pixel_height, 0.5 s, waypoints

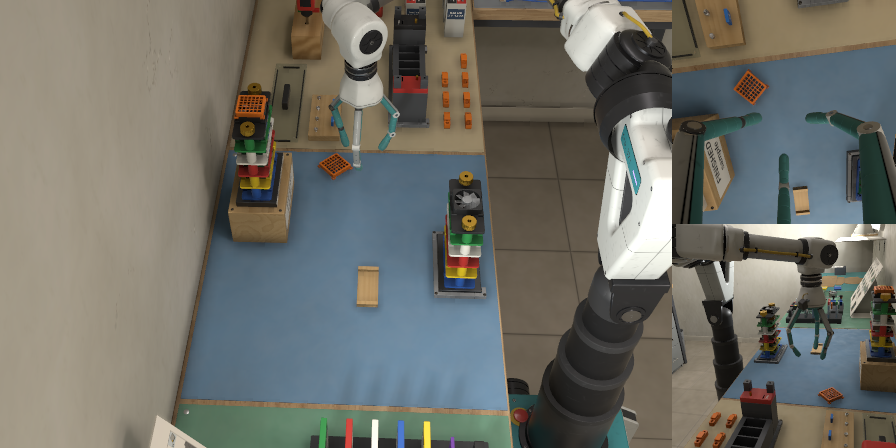R 27 1169 1202, 1 100 0, 77 -1 -64, 70, tips 0 -42 199, 36 20 199, -36 21 199. Base. Camera 1283, -2 76 65, 100 2 0

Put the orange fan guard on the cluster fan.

R333154039500521501501t500500500i500500500m500500500 B500500500
